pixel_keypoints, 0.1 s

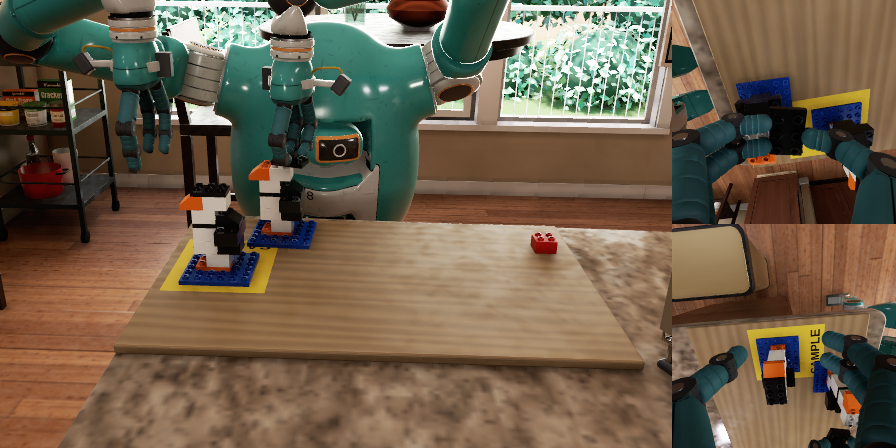R -257 -98 925, -1 93 37, 8 -37 92, 70, tips 0 -44 145, 12 43 145, -12 43 145. L -65 -92 998, -3 92 38, -27 36 -89, 25, tips 0 24 130, 12 -18 131, -12 -18 131. Base. Camera 438, 1 -93 -38

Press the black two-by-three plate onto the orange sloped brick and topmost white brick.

R300258500298407500320380500t500500500i500499499m500500500 L441267530439392536442383522t500495497i500505498m500505498 B500500500
